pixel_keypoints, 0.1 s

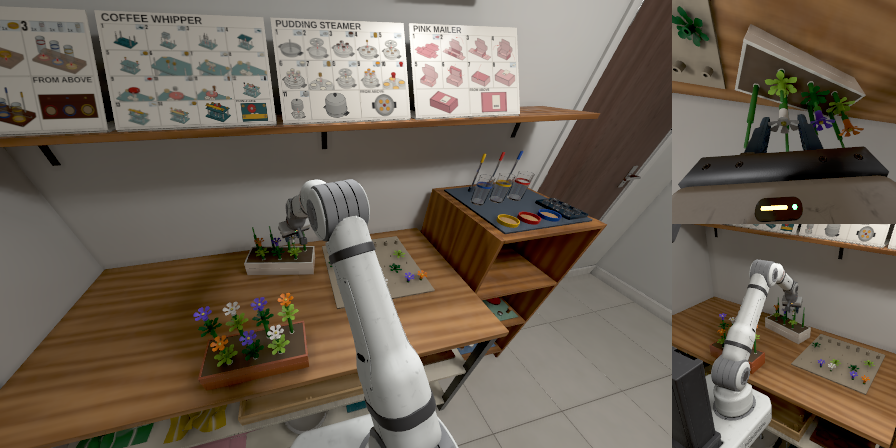R -183 54 938, -25 47 85, -86 30 -42, 38. Base. Camera 765, 0 -83 -56

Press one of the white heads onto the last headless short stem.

R458498500458516492453519509 B500500500
